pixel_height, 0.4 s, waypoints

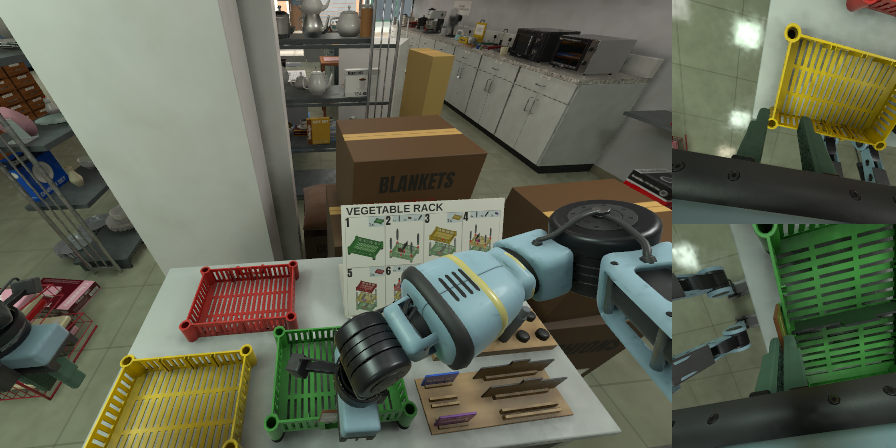R 12 525 143, -14 99 -1, -8 0 100, 3. L -433 459 166, 0 100 -1, 100 0 9, 32. Base. Head -7 40. Camera 654, 0 64 77, 100 0 0

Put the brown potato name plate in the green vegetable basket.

R344408126500500500497 L060379194
